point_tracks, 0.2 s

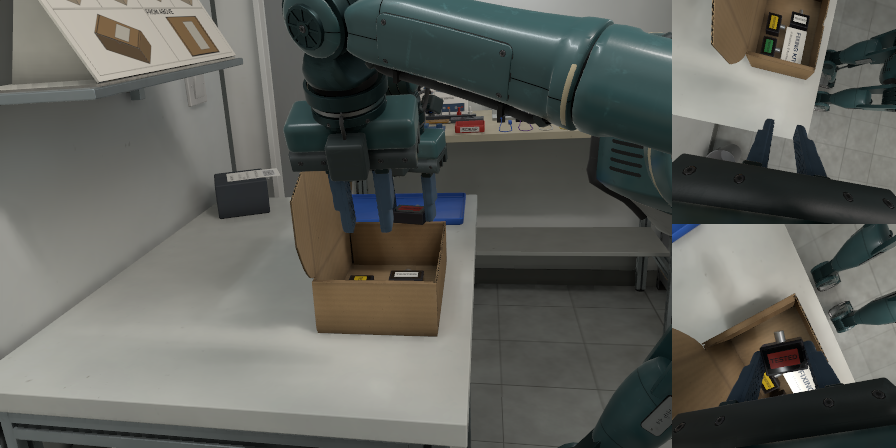R 110 -20 923, 16 86 48, 89 8 -44, 49. L 30 -7 613, 16 75 64, 97 -1 -22, 26. Base. Camera 387, -8 -95 -31
0: (400.3, 133.2, 0.865)
1: (387.8, 207.6, 0.939)
2: (432.3, 210.8, 0.908)
10: (348.6, 109.2, 0.536)
11: (389.7, 215.9, 0.608)
12: (343.1, 216.6, 0.618)
base: (0.000, 0.000, 0.000)

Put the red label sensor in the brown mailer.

0: (395.3, 142.9, 0.818)
1: (383.0, 221.5, 0.887)
2: (424.3, 223.4, 0.867)
10: (348.4, 109.4, 0.536)
11: (389.5, 216.0, 0.608)
12: (343.0, 216.7, 0.618)
